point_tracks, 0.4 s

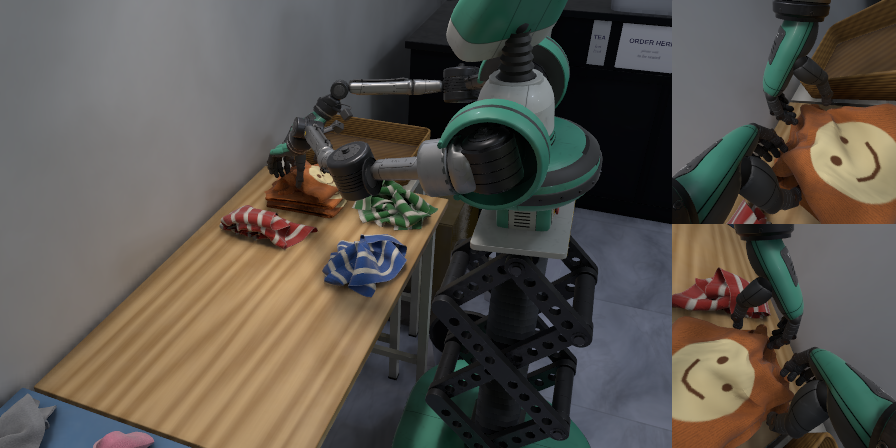R -90 -184 1919, -4 82 57, -93 17 -32, 54, tips 14 12 124, 21 81 125, 4 81 125, -13 81 122, -28 84 109. L -120 -127 1833, -3 82 57, 54 49 -68, 53, tips 15 -12 124, 21 -81 125, 4 -81 125, -13 -81 122, -28 -83 109. Base. Camera 978, -3 -84 -55
0: (304.2, 120.3, 1.850)
1: (315.8, 156.6, 1.931)
2: (291.1, 160.4, 1.907)
3: (0.014, 0.012, 0.124)
4: (0.021, 0.081, 0.125)
5: (0.004, 0.081, 0.125)
6: (-0.013, 0.081, 0.122)
7: (-0.028, 0.084, 0.109)
10: (290.9, 137.0, 1.765)
11: (297.9, 182.5, 1.808)
12: (284.4, 170.6, 1.858)
13: (0.015, -0.012, 0.124)
14: (0.021, -0.081, 0.125)
15: (0.004, -0.081, 0.125)
16: (-0.013, -0.081, 0.122)
17: (-0.028, -0.083, 0.109)
base: (0.000, 0.000, 0.000)

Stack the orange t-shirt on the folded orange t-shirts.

0: (309.1, 105.2, 1.836)
1: (323.0, 142.5, 1.913)
2: (298.1, 147.1, 1.891)
3: (0.015, 0.012, 0.124)
4: (0.021, 0.081, 0.126)
5: (0.004, 0.082, 0.125)
10: (291.1, 125.5, 1.729)
11: (300.3, 172.3, 1.769)
12: (286.5, 161.1, 1.821)
15: (0.004, -0.081, 0.126)
16: (-0.013, -0.082, 0.122)
17: (-0.028, -0.084, 0.109)
